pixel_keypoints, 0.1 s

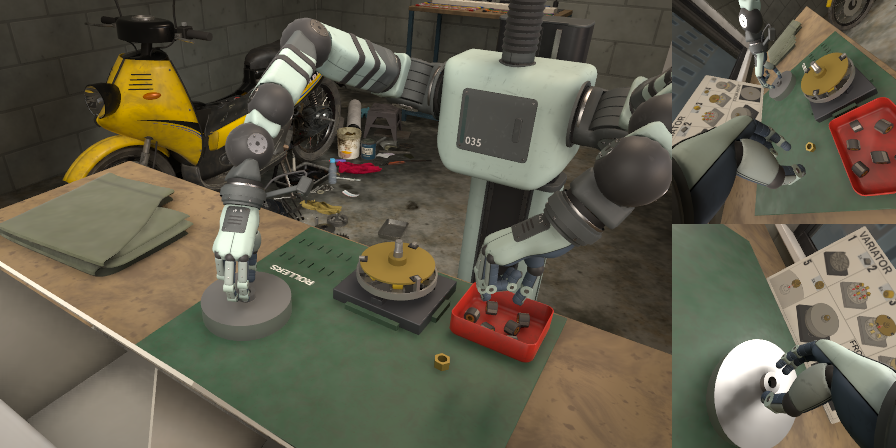R -132 89 784, -2 87 50, -16 49 -86, 35, tips 13 17 104, 20 63 105, 5 65 104, -8 34 55. L 202 85 647, -1 87 50, 99 9 -14, 14, tips 13 -21 105, 13 -58 106, 6 -36 62, -9 -34 55. Base. Camera 519, 1 -87 -49

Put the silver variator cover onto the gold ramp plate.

R405491507414585499406611513t501513497i499493499m500493499r500500498 L682473500677605500652601499i500500500m500500500r500501499 B500500500
